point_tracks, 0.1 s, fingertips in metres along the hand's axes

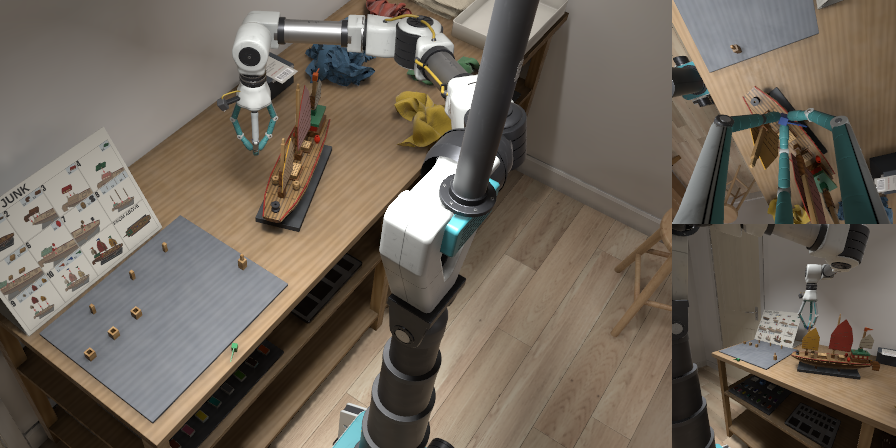R -195 -184 1852, -5 67 74, -11 -74 66, 12, tips 0 -12 199, 11 6 199, -10 6 200. Base. Camera 1524, 5 -65 -76
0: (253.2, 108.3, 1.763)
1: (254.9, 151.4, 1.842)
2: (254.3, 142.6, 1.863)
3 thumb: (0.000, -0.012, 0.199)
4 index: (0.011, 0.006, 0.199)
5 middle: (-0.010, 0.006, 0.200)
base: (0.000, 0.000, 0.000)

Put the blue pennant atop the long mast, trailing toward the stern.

0: (270.5, 77.1, 1.757)
1: (270.5, 120.5, 1.838)
2: (271.2, 115.2, 1.852)
3 thumb: (0.000, -0.009, 0.198)
4 index: (0.004, 0.003, 0.197)
5 middle: (-0.003, 0.004, 0.198)
